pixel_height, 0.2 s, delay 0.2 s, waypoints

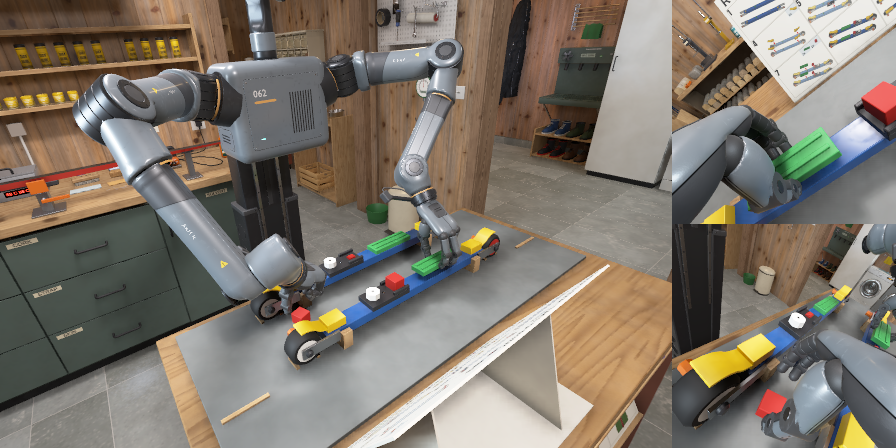R -115 503 635, -20 97 15, 59 0 81, 54, tips 17 12 124, 27 82 125, 6 82 124, -13 41 66. L 213 484 746, 0 100 0, -58 0 82, 34, tips 17 -23 123, 26 -73 124, 6 -74 124, -14 -42 56. Base. Camera 576, -3 45 89, 100 6 0

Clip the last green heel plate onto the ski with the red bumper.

R298305055500500500497t500506499i500497499m500497499r500500500 L434258087502498501486t505464486i498521494m500519493r500501501 B500500500
